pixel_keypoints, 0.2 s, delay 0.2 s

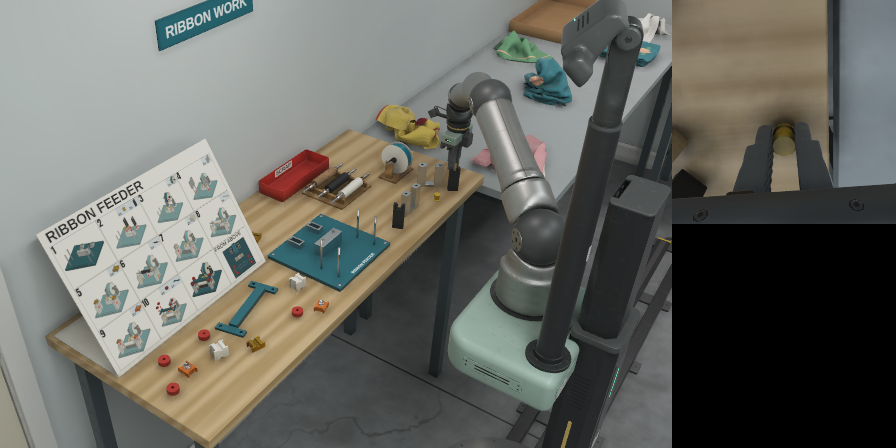R 352 -179 2236, -1 81 58, 58 -47 67, 16. Base. Camera 1174, 1 -81 -58

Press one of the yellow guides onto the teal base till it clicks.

R612333466607391470609386465
